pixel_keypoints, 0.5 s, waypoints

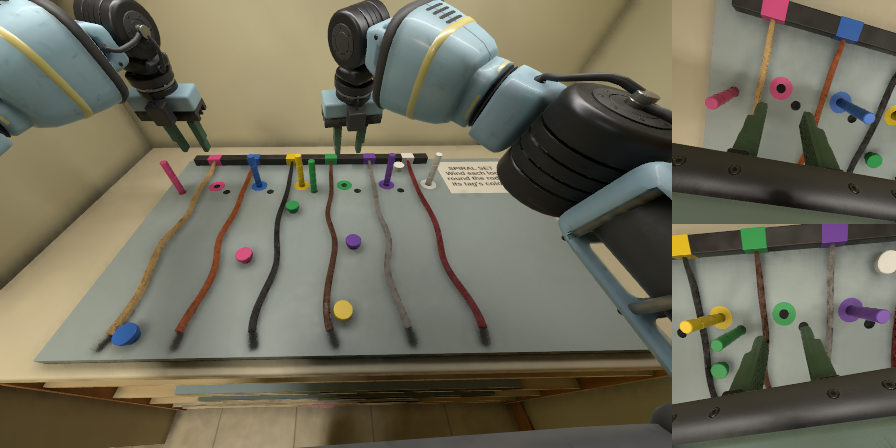R 27 -174 510, -3 49 87, 98 -14 11, 37. L -318 -178 504, -1 53 85, 100 -1 3, 37. Base. Head -3 47. Camera 1193, 0 -68 -73

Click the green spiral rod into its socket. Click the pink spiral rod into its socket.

R470317466461392480486388483 L276309489334389493307390490 B500500500 E500499
